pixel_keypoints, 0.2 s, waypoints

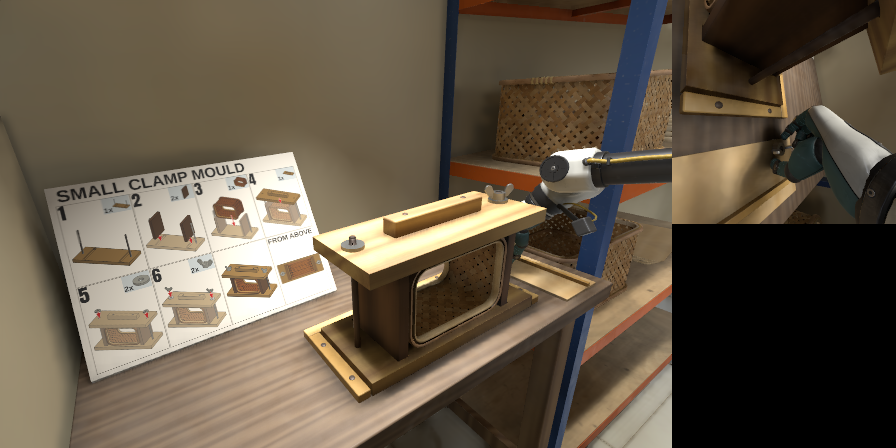R 346 75 750, 11 75 65, -99 0 17, 21, tips 15 22 124, 15 72 125, 6 43 74, -10 40 66, -22 39 60. Base. Camera 379, -6 -93 -36

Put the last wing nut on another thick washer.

R670487500668551501651550499t500503500i500498500m501500500r500500499l500500500 B500500500
